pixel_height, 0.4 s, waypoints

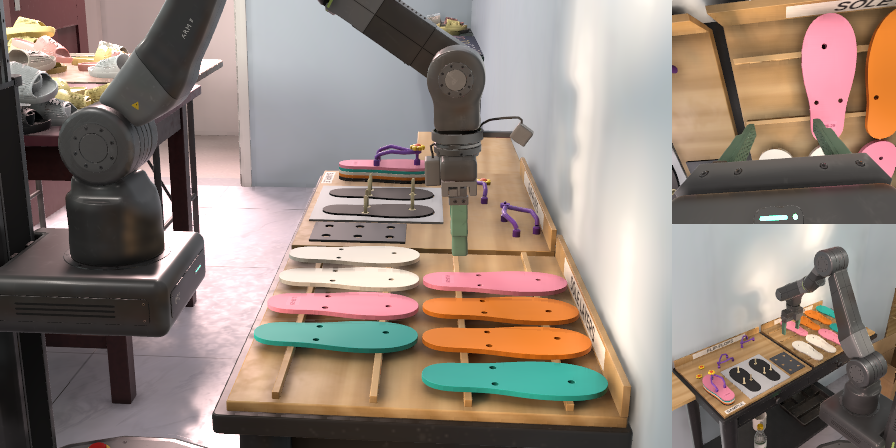R 170 395 1215, 5 100 0, -10 0 -100, 82. Base. Camera 459, 0 30 96, 100 1 0

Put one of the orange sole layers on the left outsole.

R520282052500500505500 B500500500
